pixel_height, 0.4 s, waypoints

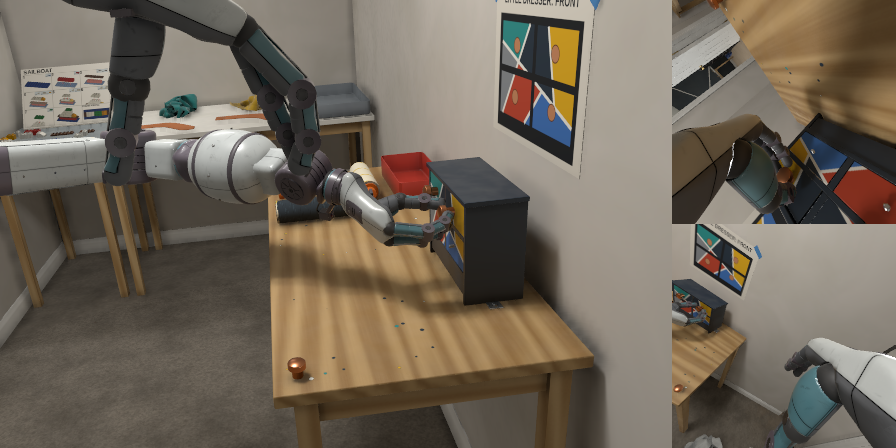R -111 122 458, 0 100 0, 99 0 10, 119, tips 21 -14 152, 30 130 154, 6 130 155. L 150 383 952, 99 0 11, -10 -34 93, 24, tips 22 -34 153, 34 -78 154, 9 -80 155. Base. Camera 536, -3 38 93, 100 7 0

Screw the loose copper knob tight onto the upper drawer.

R208156414500500500500t500500500 L437214152422500490503t501501500i499497501m500498500 B500500500
